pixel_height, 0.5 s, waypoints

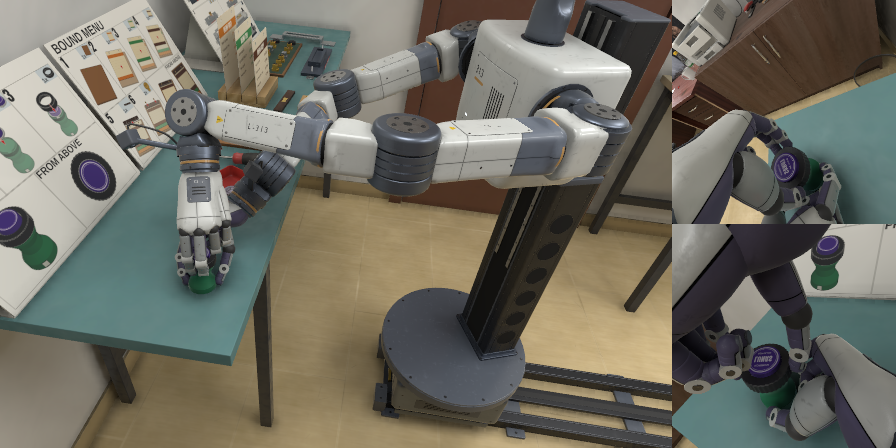R -188 585 557, 2 67 -74, -100 0 -3, 24, tips 14 20 124, 17 73 126, 6 45 63, -10 43 56, -22 42 51. L -186 527 551, 0 100 0, -19 0 98, 46, tips 15 -15 125, 24 -76 126, 6 -76 126, -10 -40 66, -22 -39 60. Base. Camera 599, 4 63 78, 100 -7 0

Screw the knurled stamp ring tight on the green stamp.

R202277012500500500485t502536487i503462485m500500500r500499500l501499500 L197255070500599500485t500486498i499505499m500506497r500500495l501499496 B500500500
